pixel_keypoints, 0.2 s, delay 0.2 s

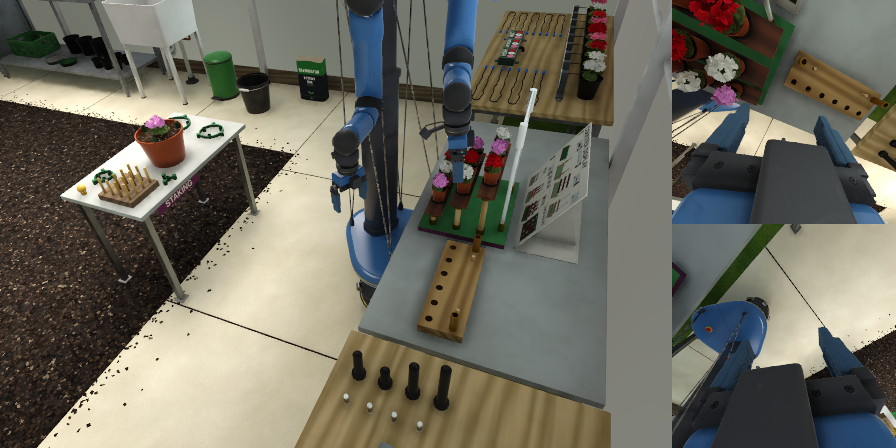R 46 -74 1489, 8 75 66, -80 44 -40, 94. L 352 -162 1328, 17 75 64, -16 66 -74, 94. Base. Camera 1097, -8 -75 -66

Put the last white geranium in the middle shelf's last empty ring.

done
